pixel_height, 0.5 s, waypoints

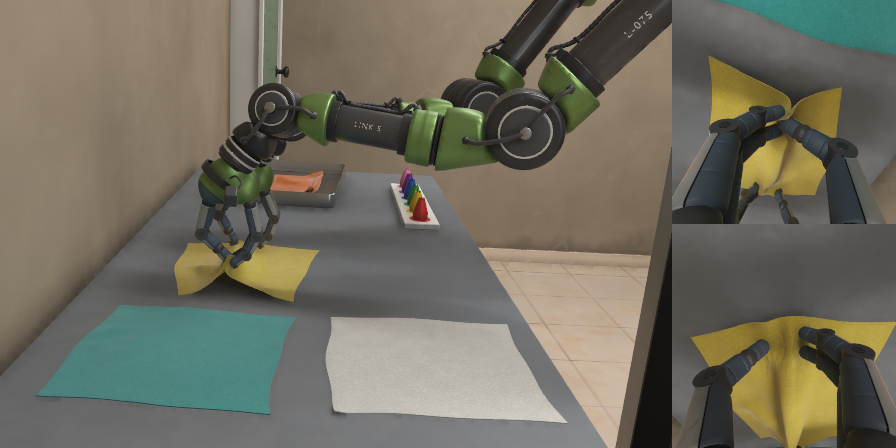R -142 374 1167, 1 100 0, 100 -1 -1, 32, tips 0 -25 146, 12 24 147, -12 24 146. L -145 346 978, 1 100 0, -100 1 -8, 0, tips 0 4 141, 12 -7 144, -12 -7 144. Base. Camera 397, 1 28 96, 100 -5 0

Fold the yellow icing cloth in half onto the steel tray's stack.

R246239018500500500501t500500499i500501500m500501500 L229256051t500482490i500516492m500518491 B500500500
